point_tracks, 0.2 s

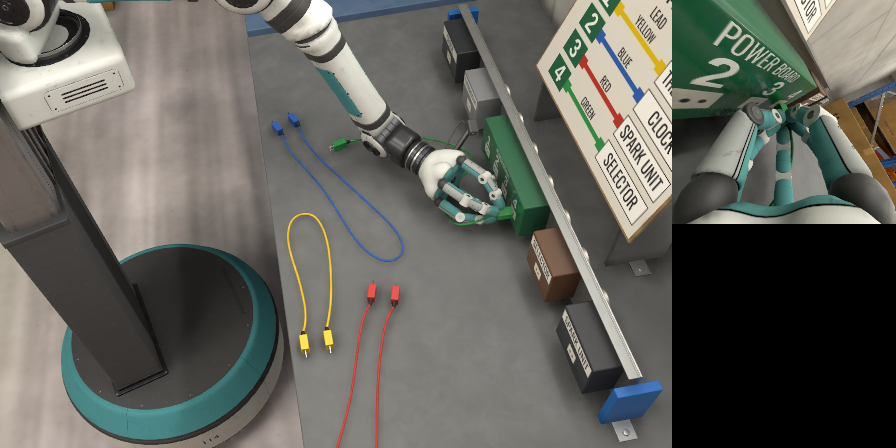R 277 -28 1198, 74 57 -36, -67 63 -40, 10, tips 0 -9 144, 12 -2 147, 10 12 147, -10 11 147, -13 -3 147. Base. Camera 1016, -7 -60 -80
0: (438.7, 170.4, 1.241)
1: (498.3, 202.0, 1.204)
2: (488.4, 212.6, 1.192)
3: (0.000, -0.009, 0.144)
4: (0.012, -0.002, 0.147)
5: (0.010, 0.012, 0.147)
6: (-0.010, 0.011, 0.147)
7: (-0.013, -0.003, 0.147)
base: (0.000, 0.000, 0.000)

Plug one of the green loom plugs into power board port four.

0: (442.9, 169.0, 1.242)
1: (501.1, 202.0, 1.204)
2: (494.6, 209.1, 1.196)
3: (0.000, -0.006, 0.143)
4: (-0.001, 0.001, 0.139)
5: (0.001, 0.001, 0.140)
6: (0.000, 0.001, 0.140)
7: (0.001, 0.000, 0.140)
